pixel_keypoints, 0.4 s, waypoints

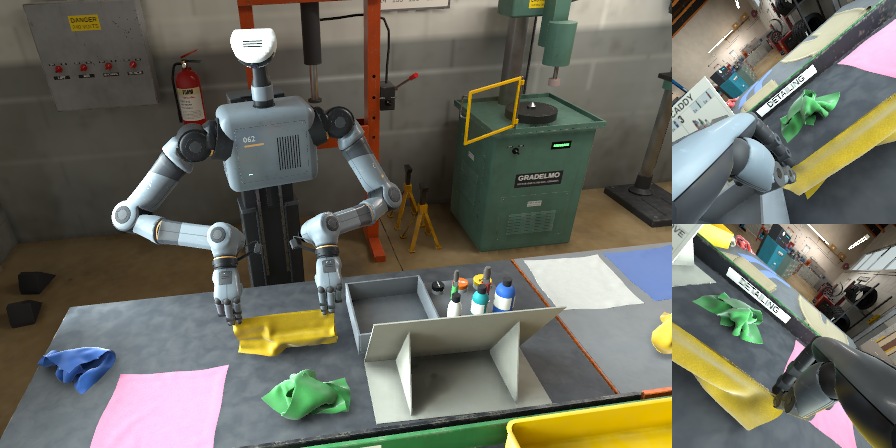R -263 251 1289, 4 91 40, 12 39 -91, 0, tips 14 36 124, 24 48 124, 6 50 124, -14 43 56. L -25 227 1315, 5 92 39, -12 -39 91, 0, tips 17 -36 124, 24 -53 125, 6 -50 125, -14 -43 56. Base. Camera 1782, -4 -87 -50

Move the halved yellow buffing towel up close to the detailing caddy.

R398583557404640544403645544t505530487i499486494m500488493r500500500 L486567554488624542489629542t503471487i499514494m500514492r500500500 B500500500
